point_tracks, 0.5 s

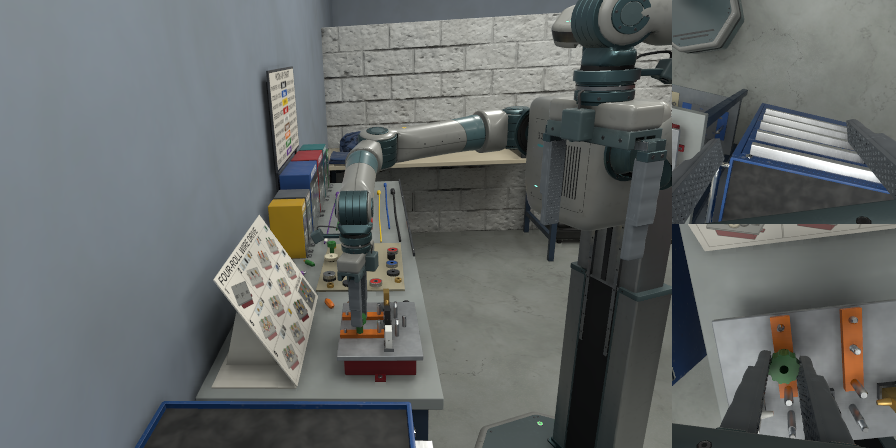R 52 209 1107, 5 94 33, 33 -33 89, 28. L 327 9 640, 6 94 33, 30 30 -90, 128. Base. Camera 684, -5 -94 -33
0: (356.1, 267.3, 1.067)
1: (355.1, 321.3, 1.086)
2: (361.2, 310.7, 1.128)
10: (597.4, 137.5, 0.600)
11: (634.9, 249.2, 0.573)
12: (546.8, 213.6, 0.707)
base: (0.000, 0.000, 0.000)

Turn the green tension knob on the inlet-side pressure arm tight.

0: (355.9, 266.7, 1.068)
1: (354.2, 316.6, 1.103)
2: (361.9, 314.1, 1.112)
10: (597.4, 137.6, 0.600)
11: (635.0, 249.3, 0.573)
12: (546.8, 213.8, 0.707)
